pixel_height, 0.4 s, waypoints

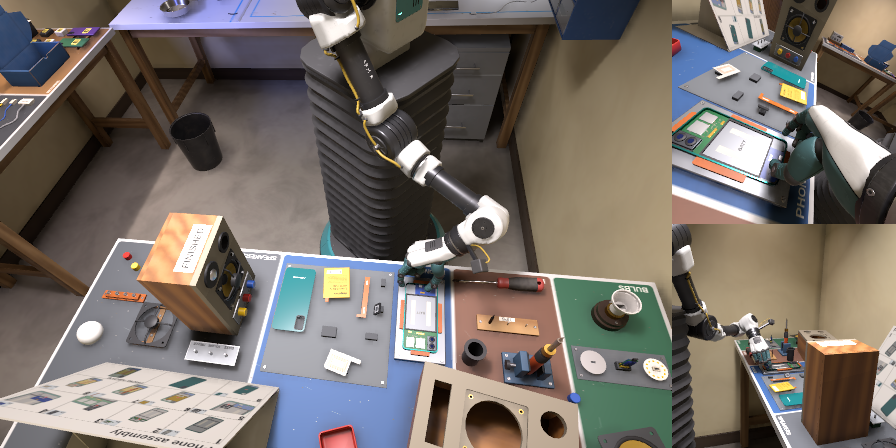R 115 837 418, -17 95 -26, -98 -12 18, 27, tips 17 19 123, 15 79 125, 6 44 74, -10 40 66, -22 39 60. Base. Camera 867, -7 81 59, 100 9 0

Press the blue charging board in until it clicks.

R412286015503500503499t498501501i501493499m500500499r500500500l500500499 B500500500
